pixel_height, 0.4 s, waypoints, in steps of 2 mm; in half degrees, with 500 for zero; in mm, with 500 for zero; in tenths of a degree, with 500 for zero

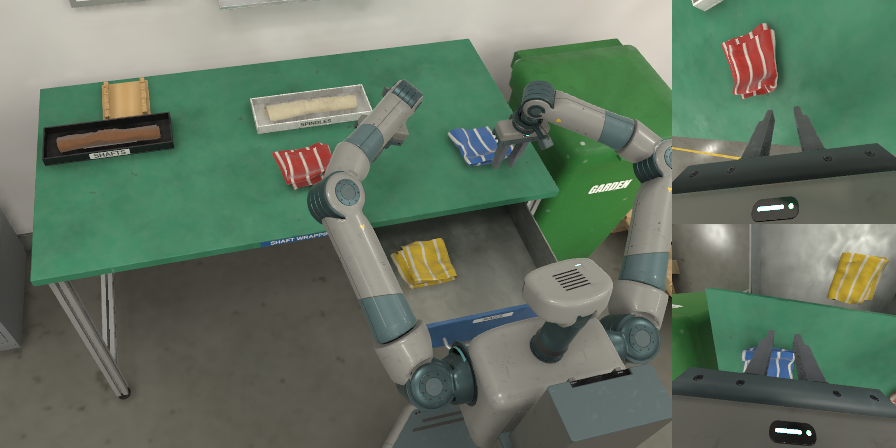R 514 1225 1153, -4 99 13, -97 0 -24, 34. L 115 1233 1136, -37 93 1, 91 36 22, 36. Base. Camera 2195, 4 80 60, 100 -5 0

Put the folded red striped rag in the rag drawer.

R503162485 L355146467494502541500 B500500500
